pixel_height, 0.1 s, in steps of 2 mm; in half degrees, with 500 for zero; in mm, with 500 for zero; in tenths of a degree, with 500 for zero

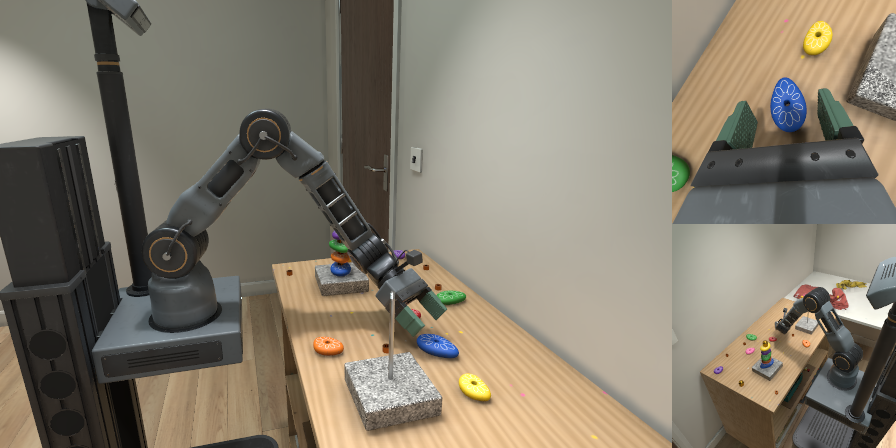R 180 430 746, 60 55 -57, -69 0 -72, 76. Base. Camera 1294, 0 29 96, 100 2 0

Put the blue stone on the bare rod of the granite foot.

R430325426
